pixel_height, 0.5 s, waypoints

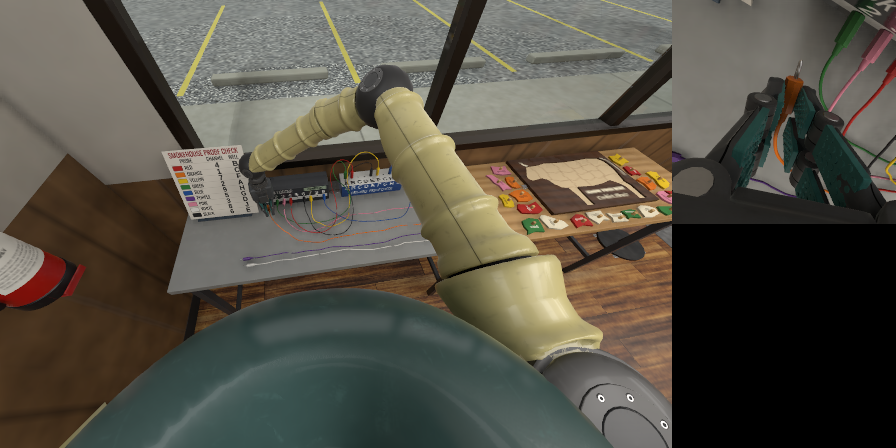R -282 738 587, -1 100 0, 95 1 32, 12. Base. Head -6 55. Camera 828, 0 82 57, 100 0 0

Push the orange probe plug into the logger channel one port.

R270208058501520500488 B500500500 E499500
